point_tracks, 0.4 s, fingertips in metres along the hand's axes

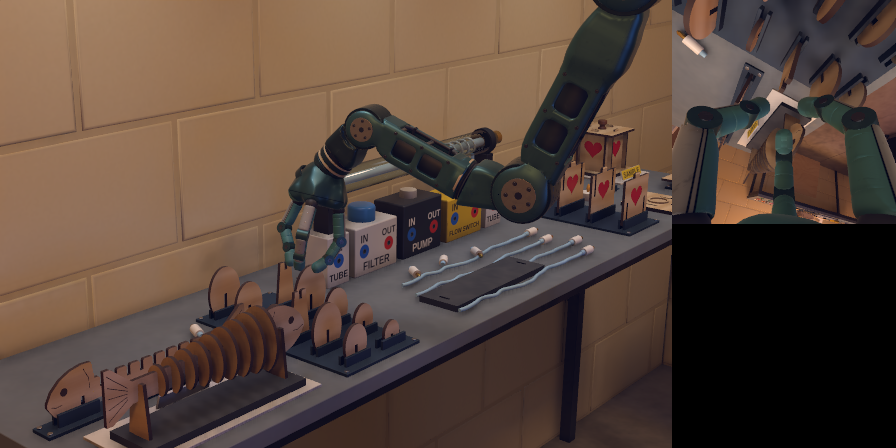R -53 59 1766, -22 97 2, 75 19 -64, 32, tips 0 -24 153, 21 12 153, -21 12 153. Base. Camera 711, 0 -96 -29
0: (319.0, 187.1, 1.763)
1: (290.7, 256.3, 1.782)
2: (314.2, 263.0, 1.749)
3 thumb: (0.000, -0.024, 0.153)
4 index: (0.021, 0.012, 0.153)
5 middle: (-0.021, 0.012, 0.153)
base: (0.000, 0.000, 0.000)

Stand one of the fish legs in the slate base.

0: (317.1, 215.9, 1.777)
1: (292.5, 285.3, 1.791)
2: (308.9, 290.4, 1.768)
3 thumb: (0.000, -0.019, 0.153)
4 index: (0.017, 0.009, 0.153)
5 middle: (-0.017, 0.009, 0.153)
